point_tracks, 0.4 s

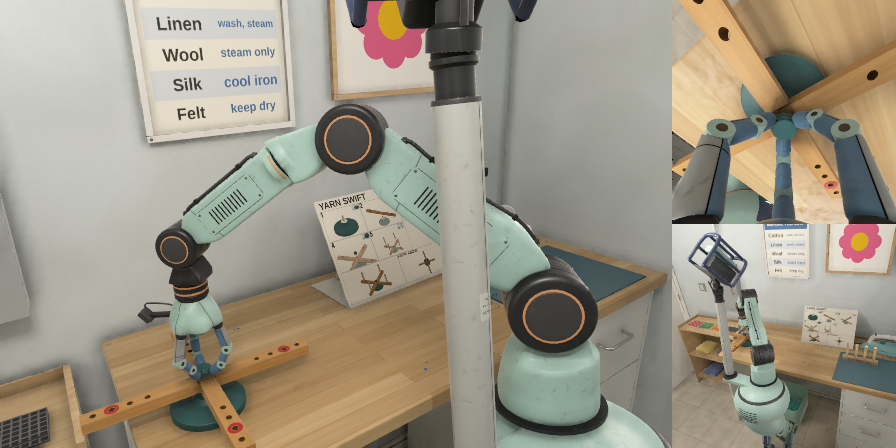R -251 270 911, 5 95 31, 50 -29 82, 23, tips 0 -19 146, 17 10 145, -17 9 146. Base. Camera 618, -4 -95 -31
0: (193.6, 309.4, 0.874)
1: (194.0, 372.4, 0.894)
2: (210.3, 360.4, 0.929)
3: (0.000, -0.019, 0.146)
4: (0.017, 0.010, 0.145)
5: (-0.017, 0.009, 0.146)
base: (0.000, 0.000, 0.000)

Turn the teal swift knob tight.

0: (193.8, 309.2, 0.875)
1: (195.0, 366.7, 0.911)
2: (209.8, 365.2, 0.914)
3: (0.000, -0.004, 0.138)
4: (-0.001, 0.001, 0.135)
5: (0.003, -0.001, 0.135)
